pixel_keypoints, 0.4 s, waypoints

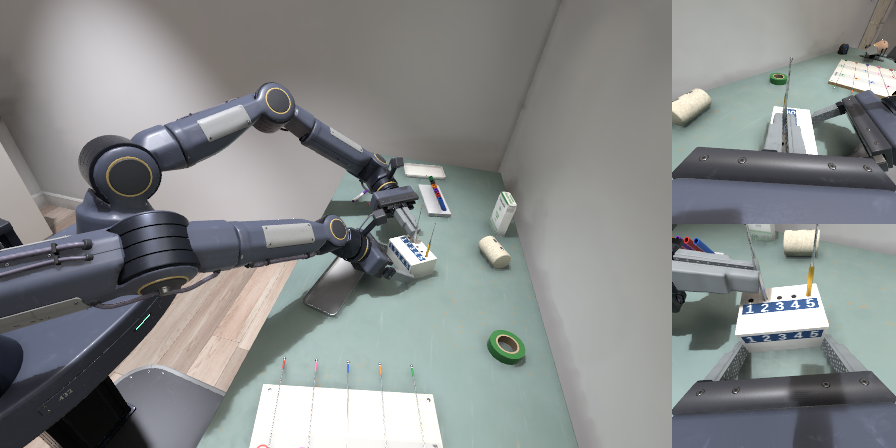R 142 92 797, 73 31 61, 37 56 -74, 100. L 184 13 799, 38 74 -55, -91 20 -36, 4. Camera 1355, 5 -81 -59

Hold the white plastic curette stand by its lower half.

R524536500546535497570579505 L552460506572513509578511506
